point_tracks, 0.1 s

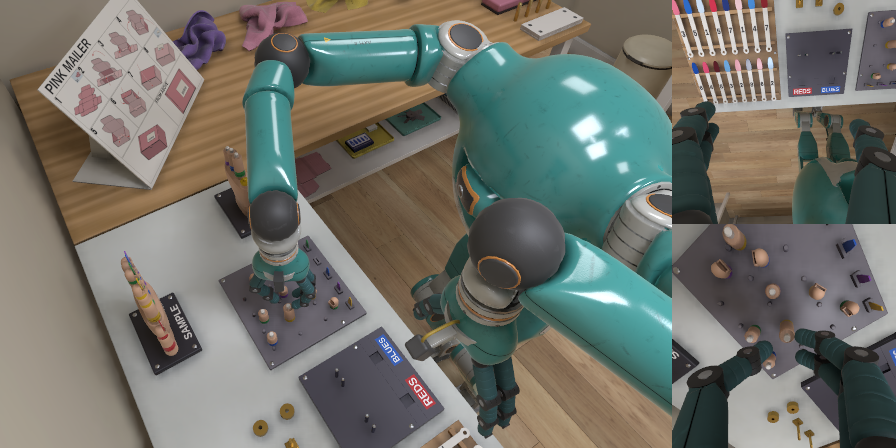R -90 130 882, -2 60 80, 100 1 2, 21, tips 0 -20 145, 12 18 147, -12 19 146. L 139 160 574, -1 62 79, -44 -71 55, 126, tips 0 75 145, 12 -74 147, -12 -74 147. Base. Camera 851, 1 -62 -79
0: (279.4, 259.4, 0.786)
1: (272.6, 296.1, 0.882)
2: (295.9, 296.2, 0.882)
3: (0.000, -0.020, 0.145)
4: (0.012, 0.018, 0.147)
5: (-0.012, 0.019, 0.146)
10: (479.5, 312.0, 0.480)
11: (421.0, 310.8, 0.615)
12: (493.9, 420.2, 0.534)
13: (0.000, 0.075, 0.145)
14: (0.012, -0.074, 0.147)
15: (-0.012, -0.074, 0.147)
base: (0.000, 0.000, 0.000)

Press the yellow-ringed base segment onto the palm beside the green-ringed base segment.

0: (280.0, 263.1, 0.791)
1: (273.1, 299.4, 0.887)
2: (296.4, 299.5, 0.887)
4: (0.012, 0.018, 0.146)
10: (479.4, 311.9, 0.480)
11: (420.9, 310.7, 0.615)
12: (493.7, 420.0, 0.534)
